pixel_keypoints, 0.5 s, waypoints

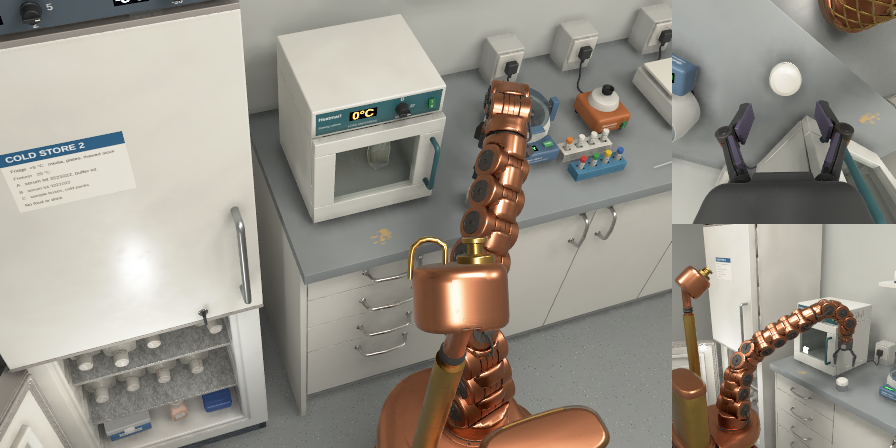R 390 -147 1973, -3 63 78, -59 62 -52, 78. Camera 1875, 3 -63 -78

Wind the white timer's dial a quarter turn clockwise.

R657366500
